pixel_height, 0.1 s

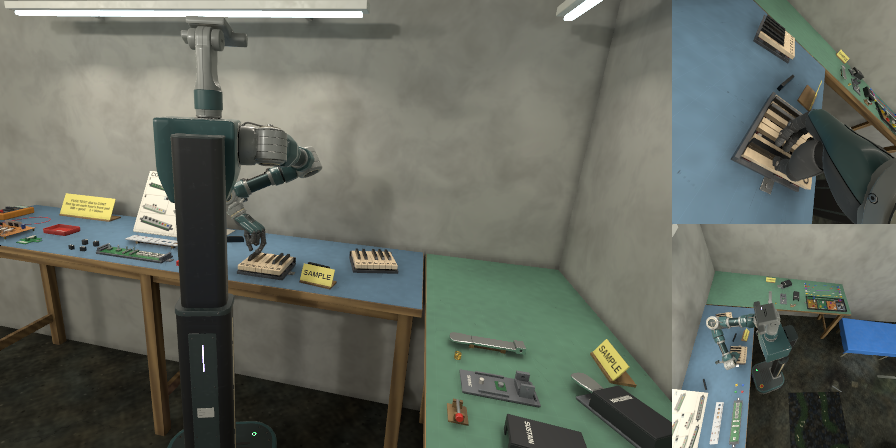R -284 518 1392, -1 100 1, 97 1 -25, 14, tips 15 32 125, 24 61 125, 6 61 125, -10 41 64, -22 40 58. Base. Camera 590, 1 28 96, 100 -5 0

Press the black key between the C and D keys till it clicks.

R254247074500497499501t500499500i500500500m500500500r500500501l501500501 B500500500
